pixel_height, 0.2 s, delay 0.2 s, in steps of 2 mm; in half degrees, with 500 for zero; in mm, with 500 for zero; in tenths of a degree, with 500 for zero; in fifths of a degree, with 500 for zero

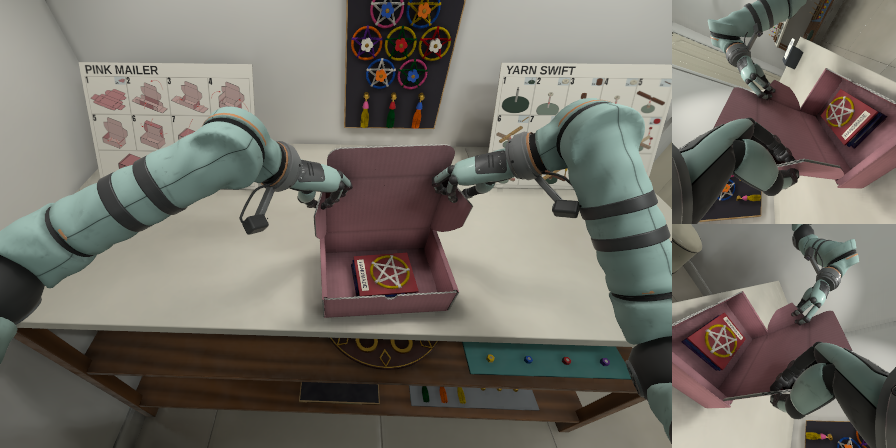R 198 353 407, -7 92 39, -99 -12 10, 2, tips 9 28 102, 17 35 102, 4 51 102. L -19 354 392, 2 92 39, -97 12 -23, 8, tips 11 -27 102, 17 -36 101, 4 -59 103. Base. Head 0 35. Camera 1318, 0 72 70, 100 0 0

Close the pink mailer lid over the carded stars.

R448196482500503501498t507526489i498485492m500493499 L327202482500497498492t504476491i498516493m500507499
